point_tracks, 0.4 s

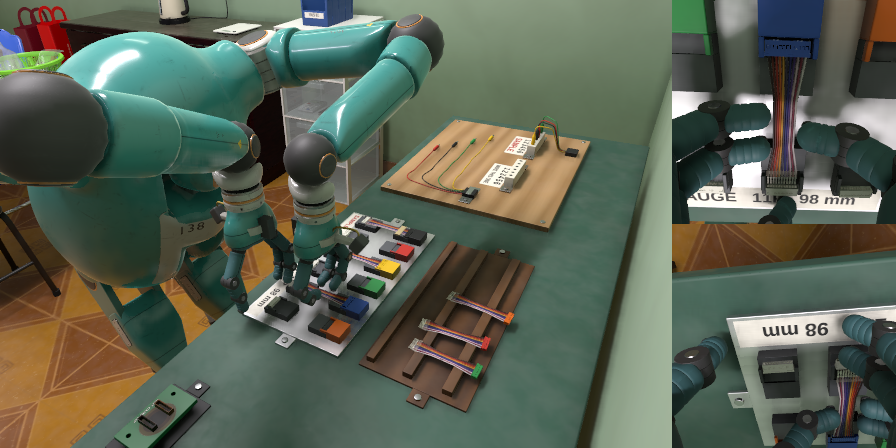R -116 101 793, 11 89 45, 58 -43 70, 76, tips 0 -47 146, 12 46 147, -12 45 146. L -22 111 796, 6 85 53, -54 47 -69, 15, tips 0 17 130, 12 -16 131, -12 -16 131. Base. Camera 532, -4 -84 -54
0: (247.8, 219.6, 0.739)
1: (241.1, 302.6, 0.759)
2: (281.8, 271.6, 0.826)
3: (0.000, -0.047, 0.146)
4: (0.012, 0.046, 0.147)
5: (-0.012, 0.045, 0.146)
10: (315.8, 229.3, 0.733)
11: (315.2, 298.3, 0.784)
12: (327.6, 285.8, 0.809)
13: (0.000, 0.017, 0.130)
14: (0.012, -0.016, 0.131)
15: (-0.012, -0.016, 0.131)
base: (0.000, 0.000, 0.000)

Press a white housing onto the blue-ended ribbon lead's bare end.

0: (248.2, 220.1, 0.740)
1: (240.9, 303.0, 0.759)
2: (282.0, 272.1, 0.827)
5: (-0.012, 0.047, 0.146)
10: (319.2, 230.0, 0.732)
11: (317.3, 299.2, 0.783)
12: (330.0, 286.2, 0.808)
